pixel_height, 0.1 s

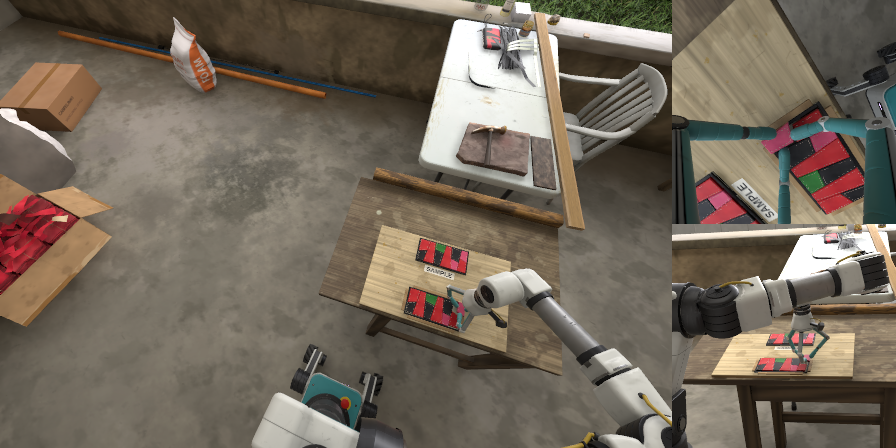R 418 1013 186, 1 100 0, -99 1 -11, 22, tips 0 -18 167, 14 8 166, -16 10 167. Base. Camera 1025, -1 89 46, 100 1 0

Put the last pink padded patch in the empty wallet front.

R455310008501504501485t500506496i495496497m506493496 B500500500
